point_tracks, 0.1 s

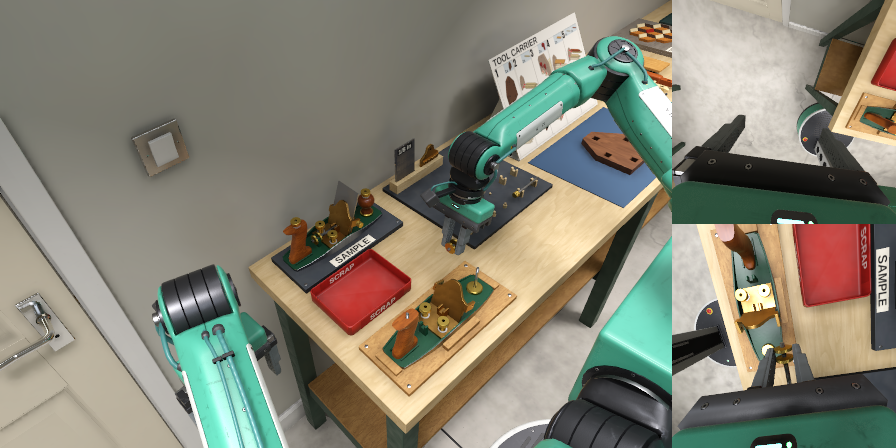R 243 42 1017, -4 80 60, -64 -48 59, 25. L -134 239 691, 9 72 68, 72 -52 46, 110. Base. Camera 894, -9 -72 -69
0: (463.8, 194.9, 0.945)
1: (461.0, 248.6, 1.004)
2: (444.0, 237.7, 1.031)
10: (218.0, 345.7, 0.608)
11: (275.2, 362.6, 0.721)
12: (200.5, 426.0, 0.661)
base: (0.000, 0.000, 0.000)

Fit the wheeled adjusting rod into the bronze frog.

0: (453.8, 210.0, 0.911)
1: (446.4, 261.6, 0.977)
2: (438.4, 256.2, 0.989)
10: (218.3, 345.5, 0.608)
11: (275.3, 362.3, 0.721)
12: (200.7, 425.8, 0.660)
